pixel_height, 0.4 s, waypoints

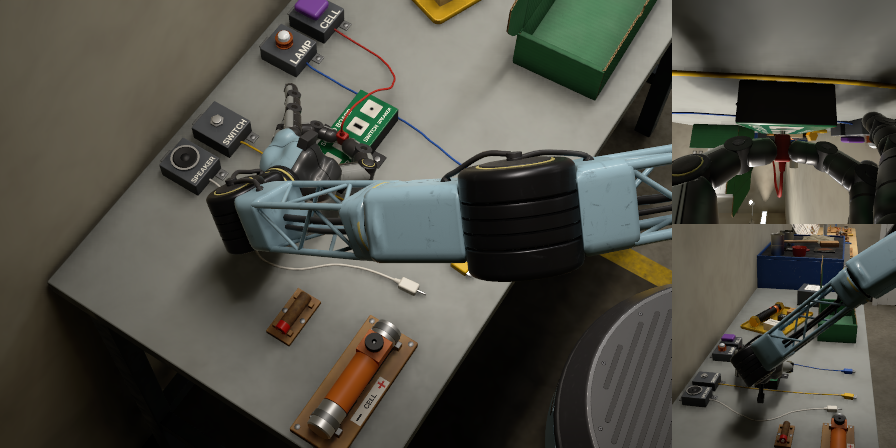R -27 1407 916, 45 50 74, -85 -2 53, 11, tips 0 -19 156, 30 94 176, 0 15 159, -30 103 173. Camera 1456, -2 88 48, 100 3 0

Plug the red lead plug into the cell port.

R343140038500500500489t500510496i500501500m500484492r500505497
